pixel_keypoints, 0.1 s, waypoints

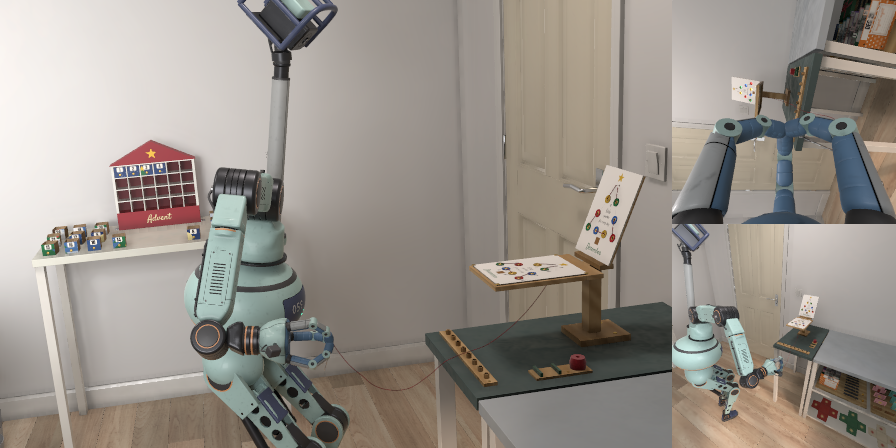R -6 240 1619, 100 1 -1, 0 82 57, 0, tips 0 -5 133, 7 4 133, -6 5 133. Base. Camera 1517, -7 -97 -24

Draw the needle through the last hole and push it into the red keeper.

R496668479555664473555679473t500504497i493496495m505496496 B500500500
